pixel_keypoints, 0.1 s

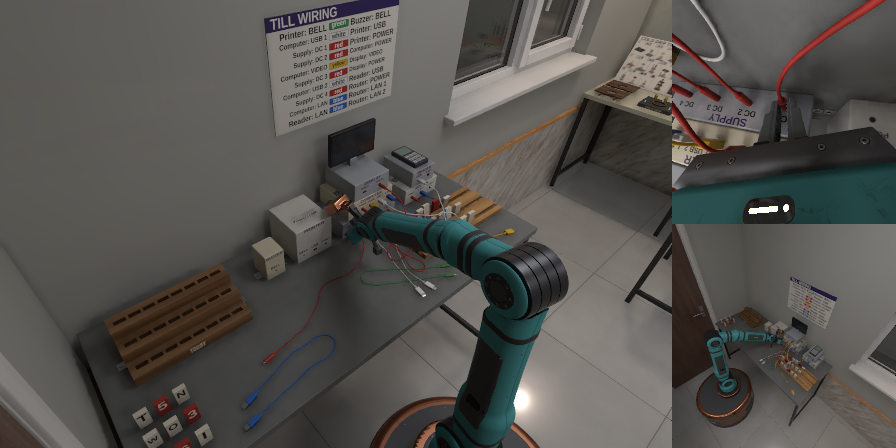R 65 25 1478, -22 12 97, -73 64 -24, 10. Camera 1807, 0 -77 -64

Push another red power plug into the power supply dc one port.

R527504500522503501513515499
